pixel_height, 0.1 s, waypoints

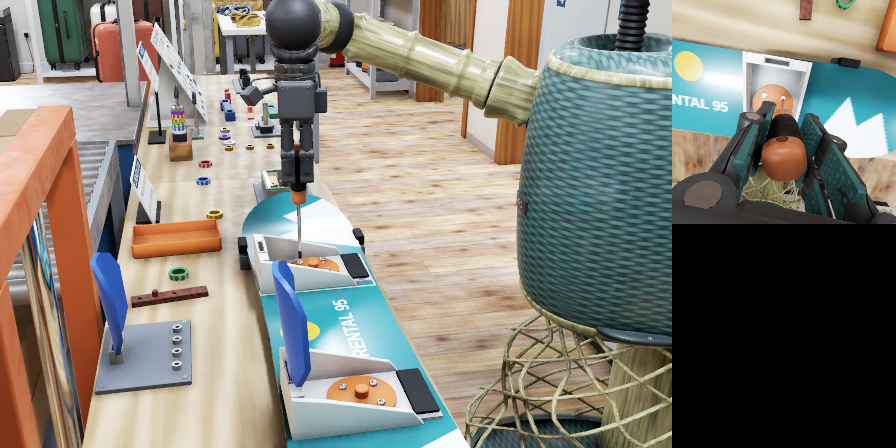R -61 374 1107, 1 100 0, -7 0 100, 30. Base. Camera 600, 0 39 92, 100 0 0

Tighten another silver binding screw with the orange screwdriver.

R297168223500501500491 B500500500
